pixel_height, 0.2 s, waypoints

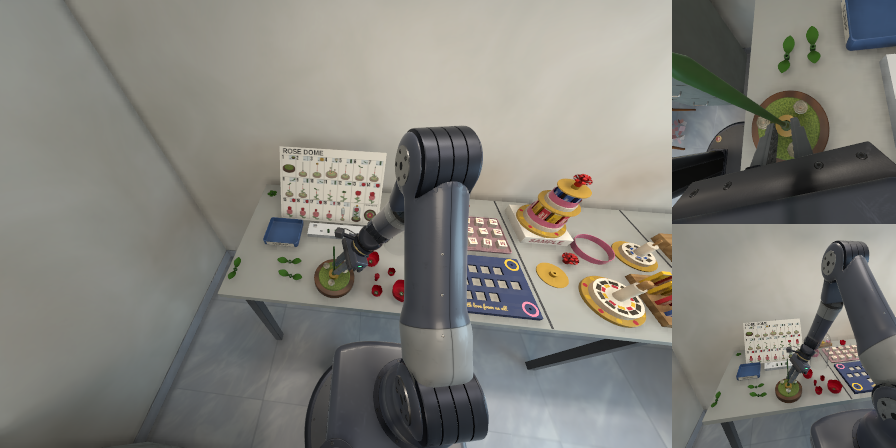R 5 697 387, -55 83 -9, -15 1 99, 21. Base. Head 6 50. Camera 779, 0 77 64, 100 0 0

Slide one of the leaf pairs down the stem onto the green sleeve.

R342264107500501498502 B500500500
